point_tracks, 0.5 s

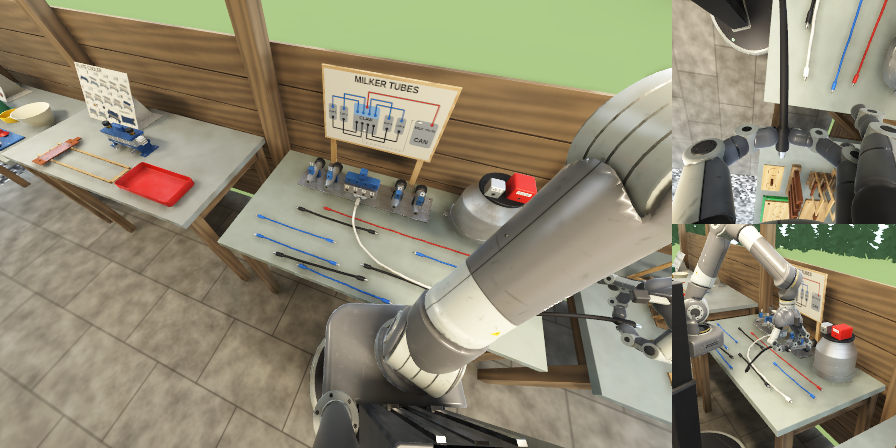R 637 221 505, 2 55 84, 27 -81 52, 10, tips 0 -19 157, 30 96 176, 0 14 159, -30 95 176. Base. Head 2 56. Camera 863, 0 -56 -83
0: (685.9, 308.8, 0.405)
1: (620.0, 328.0, 0.498)
2: (614.8, 314.2, 0.513)
3: (0.000, -0.019, 0.157)
4: (0.030, 0.096, 0.176)
5: (0.000, 0.014, 0.159)
6: (-0.030, 0.095, 0.176)
base: (0.000, 0.000, 0.000)
head: (0.035, 0.978)

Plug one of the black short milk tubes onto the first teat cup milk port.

0: (626.0, 268.3, 0.411)
1: (570.3, 293.0, 0.505)
2: (565.9, 284.3, 0.516)
3: (0.000, -0.003, 0.147)
5: (0.000, -0.012, 0.142)
head: (0.035, 0.976)
